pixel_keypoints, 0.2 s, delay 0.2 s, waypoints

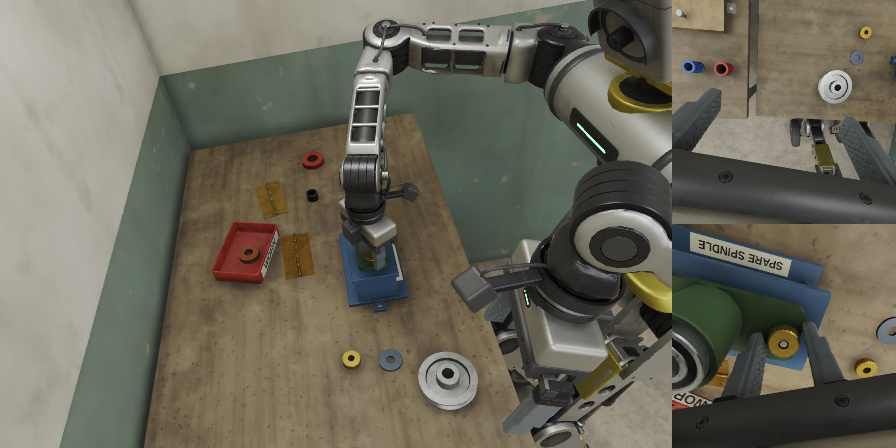R 69 60 993, 13 67 73, 54 57 -61, 35. L 167 136 512, -14 68 72, 5 -72 69, 110. Base. Camera 1648, -14 -69 -71

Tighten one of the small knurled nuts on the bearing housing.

R529481500531542489538549512 L723598501657624500681803500 B500500500
